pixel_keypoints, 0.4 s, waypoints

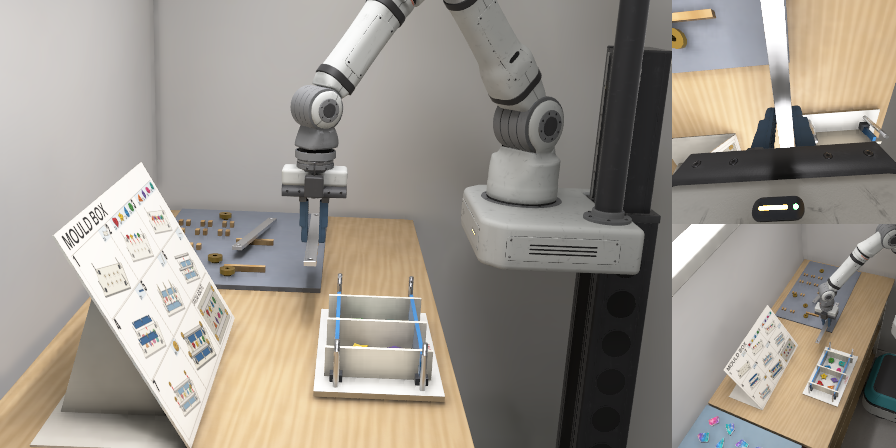R -40 19 1475, -3 96 27, 100 4 0, 19. Base. Camera 537, 4 -96 -27

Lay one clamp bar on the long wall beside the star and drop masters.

R495447390486557392499557392 B500500500
